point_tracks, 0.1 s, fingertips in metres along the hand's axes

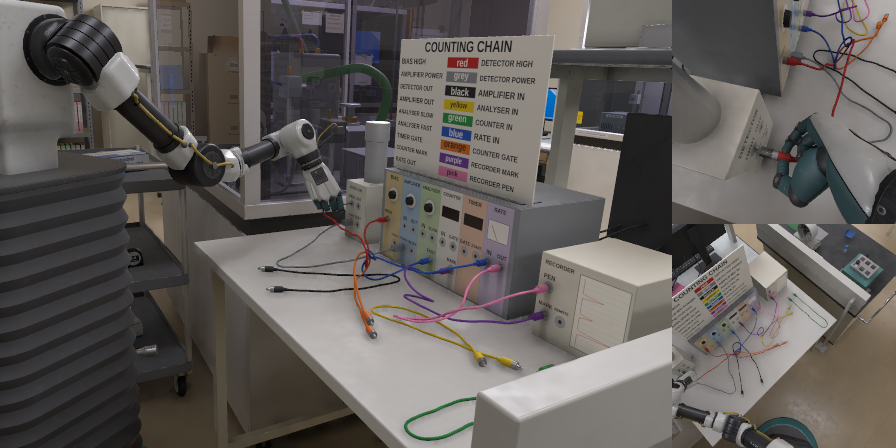R 4 -43 1538, 24 63 74, 38 64 -67, 2, tips 17 34 106, 18 57 109, 7 45 63, -10 43 56, -22 42 51. Base. Camera 1266, 3 -96 -27
0: (325.0, 176.2, 1.449)
1: (334.9, 204.3, 1.545)
2: (338.0, 209.4, 1.531)
3 thumb: (0.017, 0.034, 0.106)
4 index: (0.018, 0.057, 0.109)
5 middle: (0.007, 0.045, 0.063)
6 ring: (-0.010, 0.043, 0.056)
7 little: (-0.022, 0.042, 0.051)
base: (0.000, 0.000, 0.000)

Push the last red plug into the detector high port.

0: (326.1, 176.1, 1.452)
1: (336.1, 204.5, 1.547)
2: (338.9, 209.1, 1.533)
3 thumb: (0.018, 0.040, 0.103)
4 index: (0.019, 0.050, 0.105)
5 middle: (0.007, 0.045, 0.062)
6 ring: (-0.010, 0.042, 0.056)
